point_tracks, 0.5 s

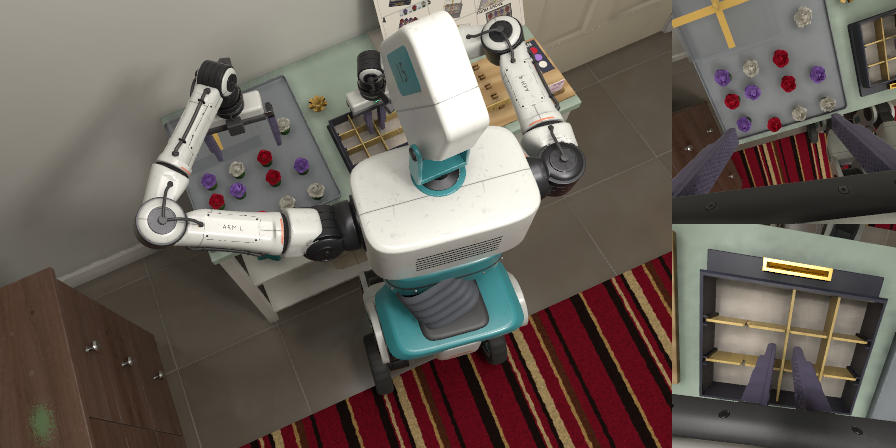R 108 -265 1649, 11 39 91, -91 40 -6, 22. L -201 -178 1400, 11 39 92, 96 -26 0, 128. Base. Camera 1461, -11 -39 -92
0: (372.5, 100.0, 1.540)
1: (381.9, 122.4, 1.651)
2: (367.7, 128.5, 1.648)
10: (234.2, 117.3, 1.290)
11: (278.6, 137.3, 1.400)
12: (216.7, 154.3, 1.400)
base: (0.000, 0.000, 0.000)

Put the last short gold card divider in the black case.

0: (381.5, 83.5, 1.481)
1: (390.0, 106.9, 1.593)
2: (376.4, 114.8, 1.589)
10: (234.2, 117.3, 1.290)
11: (278.7, 137.3, 1.400)
12: (216.7, 154.3, 1.400)
